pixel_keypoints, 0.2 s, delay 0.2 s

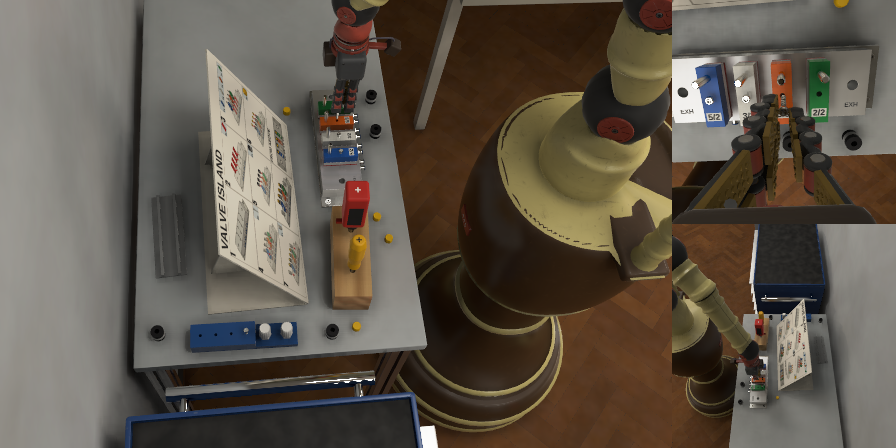R 13 -249 1424, -8 46 89, -10 -89 45, 8. Base. Camera 1280, 7 -46 -89

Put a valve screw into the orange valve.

R510264507505329508505315506
